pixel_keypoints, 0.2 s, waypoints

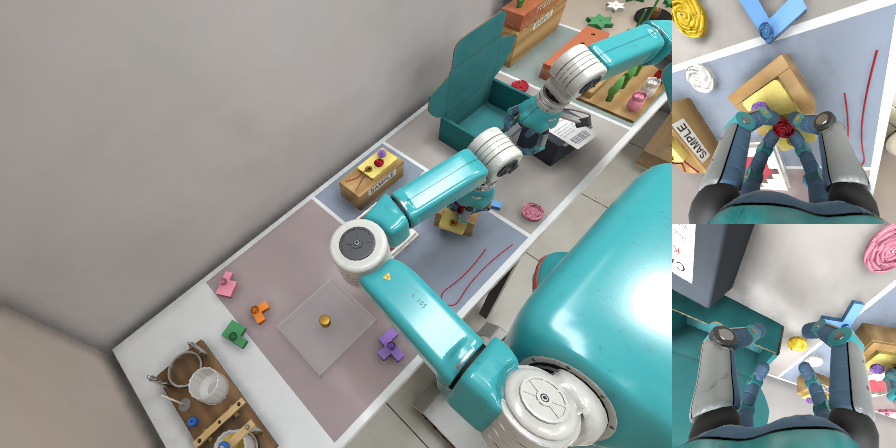R 421 -199 917, -9 37 92, -89 37 -24, 56, tips 0 -35 123, 34 0 123, 0 34 123, -34 0 123. L 282 -33 877, 4 41 91, 96 23 -14, 18, tips 0 15 123, 16 0 123, 0 -16 124, -16 0 123. Base. Camera 822, -12 -55 -82

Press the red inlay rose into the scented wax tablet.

R709321500692362501665380499t500500500i500500500m500500500r499500500 L640437504630480505619476502t500492496i489500495m500512494r509500496
